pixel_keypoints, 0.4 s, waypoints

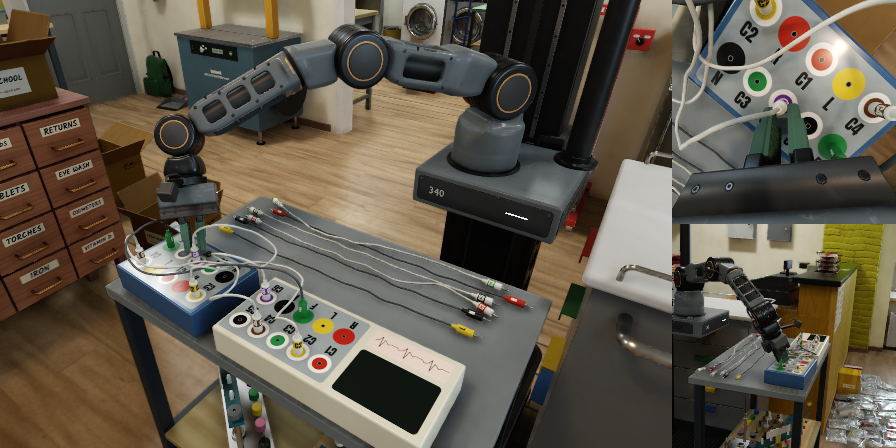R -248 36 800, 11 99 9, -97 12 -19, 11. Base. Camera 1372, 1 -85 -53

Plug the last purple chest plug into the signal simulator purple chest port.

R350427501371526502347530499 B500500501
